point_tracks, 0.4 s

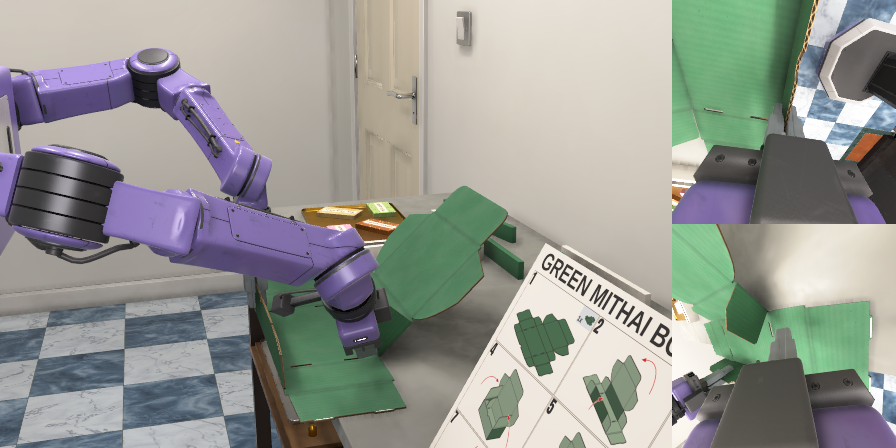R 41 171 1161, 18 59 79, 18 77 -62, 0. L -131 122 1379, 6 96 28, -97 11 -19, 7. Base. Camera 539, -3 -96 -27
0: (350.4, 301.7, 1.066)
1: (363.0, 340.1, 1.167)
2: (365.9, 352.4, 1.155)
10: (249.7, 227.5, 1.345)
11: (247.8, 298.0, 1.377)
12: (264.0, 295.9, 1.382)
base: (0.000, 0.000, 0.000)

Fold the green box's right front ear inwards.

0: (289.6, 311.5, 1.036)
1: (293.0, 368.7, 1.121)
2: (295.4, 380.2, 1.106)
10: (249.9, 229.4, 1.348)
11: (249.7, 299.4, 1.380)
12: (261.7, 297.9, 1.383)
